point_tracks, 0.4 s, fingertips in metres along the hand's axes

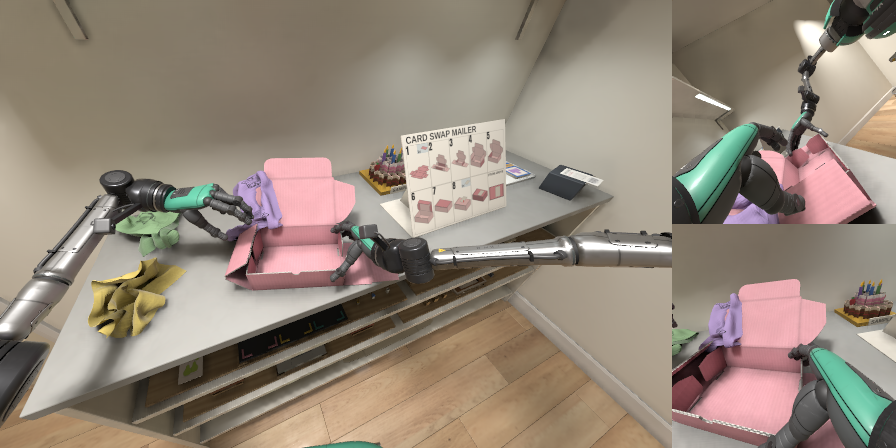R -7 73 562, -72 47 51, 2 -73 69, 96, tips 15 -23 117, 21 117 117, 8 122 116, -13 121 114, -28 112 97. L -229 6 507, 62 58 53, -79 47 40, 76, tips 15 -1 125, 24 -92 126, 6 -92 125, -10 -40 66, -22 -39 59. Base. Head -6 33. Camera 489, 1 -75 -66
0: (370.7, 230.2, 0.501)
1: (331.8, 272.5, 0.523)
2: (332.9, 234.4, 0.602)
3 thumb: (0.015, -0.023, 0.117)
4 index: (0.021, 0.117, 0.117)
5 middle: (0.008, 0.122, 0.116)
6 ring: (-0.013, 0.121, 0.114)
7 little: (-0.028, 0.112, 0.097)
10: (181.1, 190.8, 0.443)
11: (220.9, 235.4, 0.526)
12: (246.6, 215.7, 0.487)
13 thumb: (0.015, -0.001, 0.125)
14 index: (0.024, -0.092, 0.126)
15 middle: (0.006, -0.092, 0.125)
16 ring: (-0.010, -0.040, 0.066)
17 little: (-0.022, -0.039, 0.059)
base: (0.000, 0.000, 0.000)
head: (-0.102, 0.579)

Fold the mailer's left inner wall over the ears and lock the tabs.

0: (370.4, 231.6, 0.505)
1: (331.7, 273.9, 0.525)
2: (332.7, 236.3, 0.606)
3 thumb: (0.016, -0.020, 0.117)
4 index: (0.021, 0.115, 0.118)
5 middle: (0.004, 0.118, 0.117)
6 ring: (-0.012, 0.114, 0.118)
7 little: (-0.028, 0.111, 0.098)
10: (180.9, 212.6, 0.474)
11: (222.0, 250.9, 0.554)
12: (243.9, 231.2, 0.510)
13 thumb: (0.015, 0.000, 0.125)
14 index: (0.024, -0.093, 0.126)
15 middle: (0.006, -0.093, 0.125)
17 little: (-0.021, -0.039, 0.059)
head: (-0.099, 0.579)
